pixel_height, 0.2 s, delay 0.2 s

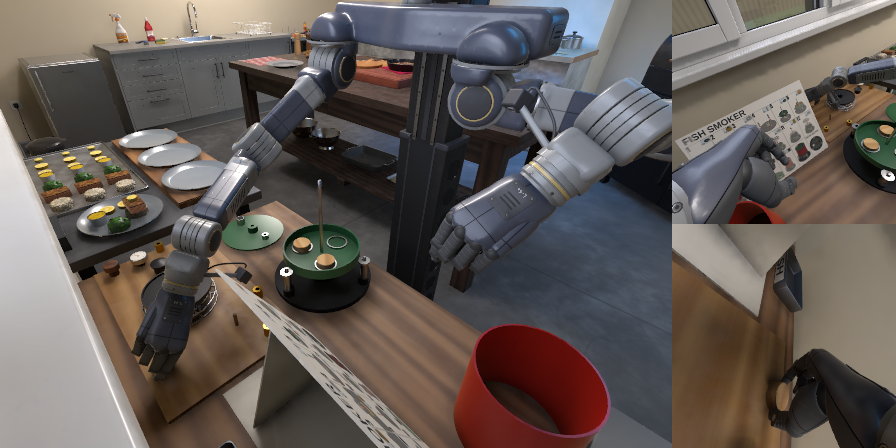R -314 556 378, -49 87 -10, 21 0 -98, 21, tips 15 20 124, 15 69 125, 7 44 72, -10 40 65, -21 39 58. L 155 301 379, -19 93 33, 86 0 50, 9, tips 15 -30 124, 15 -64 126, 6 -44 74, -10 -40 66, -21 -39 60. Base. Camera 582, 0 56 83, 100 0 0

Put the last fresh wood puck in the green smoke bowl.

R159356040500499500484t501515497i502487497m500500496r500500496l501500496 L447250280t500500500i500500500m500501500r500500500l500500499 B500500500
